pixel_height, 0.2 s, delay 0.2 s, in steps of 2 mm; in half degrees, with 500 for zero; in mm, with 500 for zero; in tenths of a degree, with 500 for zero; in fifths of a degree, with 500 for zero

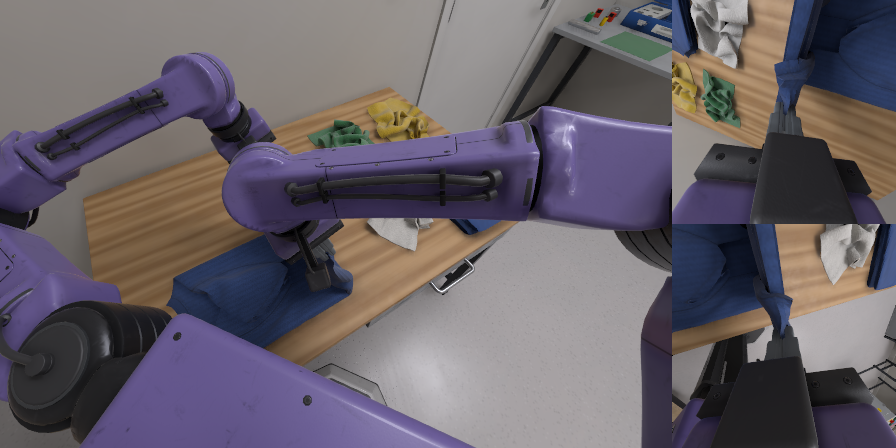R -20 411 224, 25 95 16, 81 -30 51, 5. L -140 410 414, 26 95 16, -80 30 -52, 5. Base. Head 22 56. Camera 1484, 0 83 56, 100 0 0

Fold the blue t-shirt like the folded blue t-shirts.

R322250536501500499498 L267170536500500500498 B500500500
